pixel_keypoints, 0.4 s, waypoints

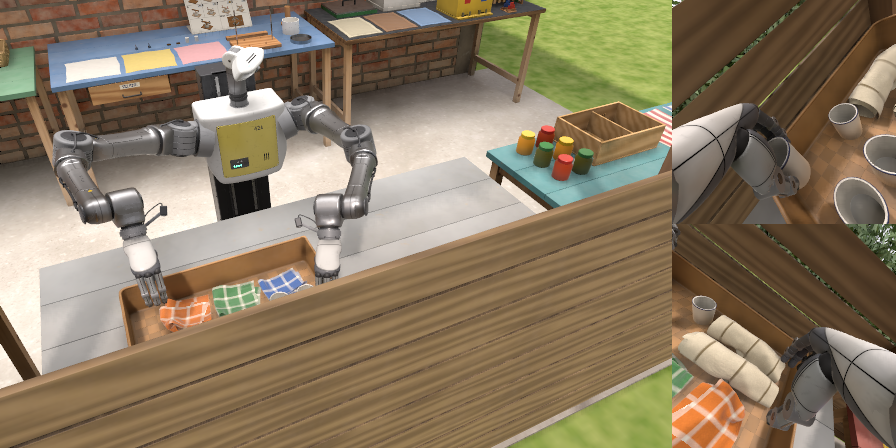R -467 167 1362, 0 78 63, 42 57 -71, 75, tips 11 5 134, 25 96 135, 7 97 136, -11 97 132. L -35 186 1432, 0 85 53, -1 -53 85, 50, tips 13 -15 134, 25 -79 135, 6 -84 135, -11 -79 132. Base. Camera 1188, 0 -78 -62

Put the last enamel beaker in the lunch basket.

R311542500319574502326613498t500500500m500500500r500500500 L486567522487610516486629525t498487498i499505499m500505499r500502499 B500499500
